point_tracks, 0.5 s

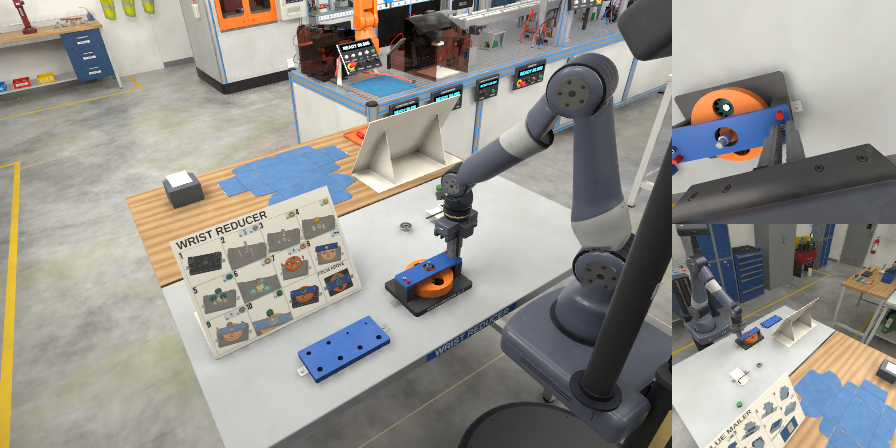R 318 78 1183, 9 82 56, 82 -38 43, 9. Base. Camera 834, -8 -83 -56
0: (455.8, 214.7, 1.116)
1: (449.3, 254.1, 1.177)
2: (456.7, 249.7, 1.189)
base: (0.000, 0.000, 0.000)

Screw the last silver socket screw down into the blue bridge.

0: (454.4, 214.8, 1.115)
1: (447.7, 251.7, 1.185)
2: (455.4, 252.4, 1.180)
